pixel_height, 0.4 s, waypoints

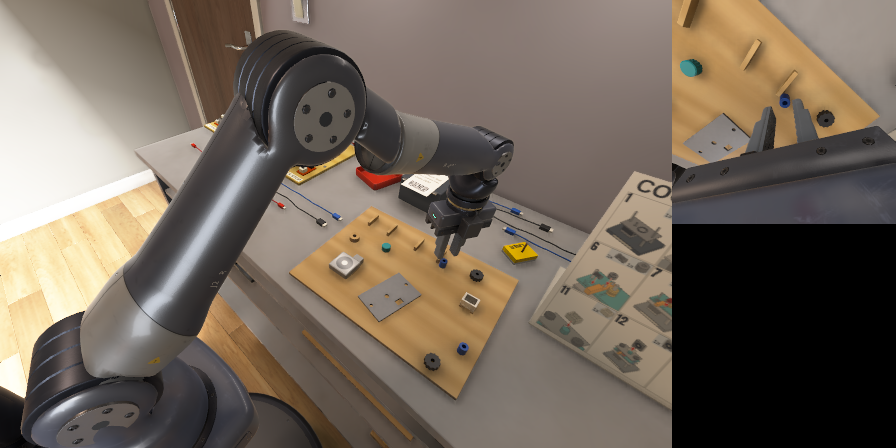R 229 465 435, -1 100 0, 97 1 24, 25. Base. Camera 522, 0 67 74, 100 0 0

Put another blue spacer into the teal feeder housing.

R447250057500500500500 B500500500
